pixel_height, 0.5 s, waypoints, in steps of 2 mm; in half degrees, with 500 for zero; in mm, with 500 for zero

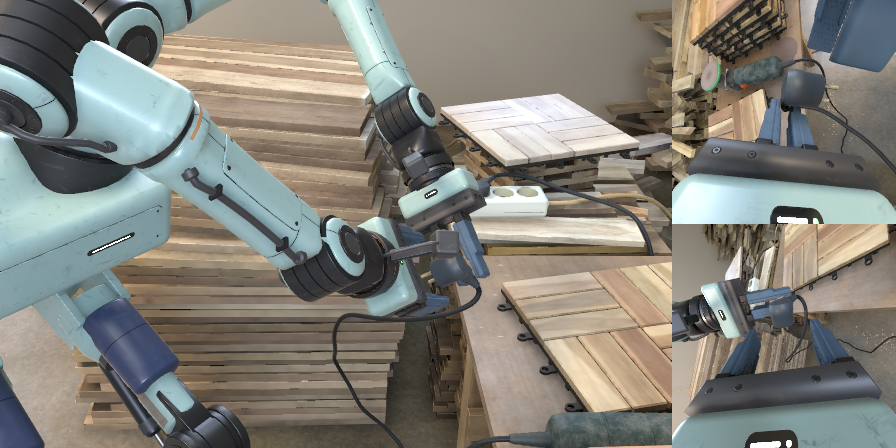R 101 489 759, 51 51 69, 32 63 -71, 71. L 169 521 810, 34 66 -67, -80 58 16, 15. Camera 1112, 0 49 87, 100 0 0

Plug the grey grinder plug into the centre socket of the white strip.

L470271296500500500486
